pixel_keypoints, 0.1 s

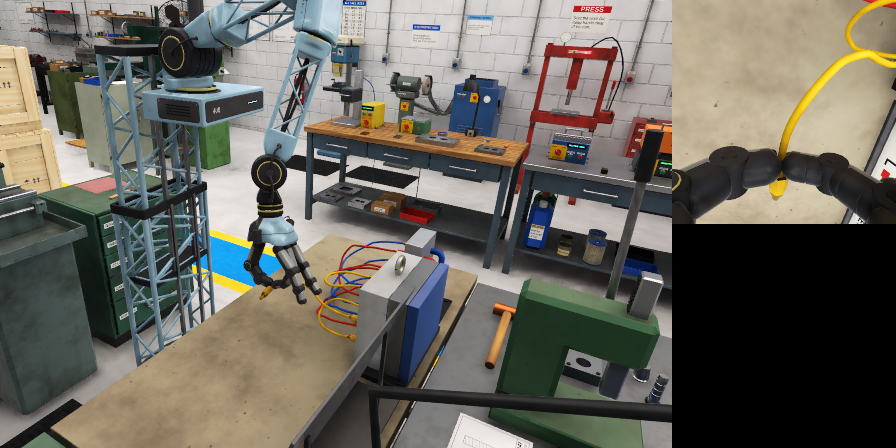R -152 152 1076, 1 98 19, 90 7 -42, 0, tips 0 -14 158, 30 102 174, 0 8 160, -30 95 176. Base. Camera 746, 5 -92 -40

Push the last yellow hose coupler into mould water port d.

R436514498436586496446586497t500509495i500505496m500485491r500499500
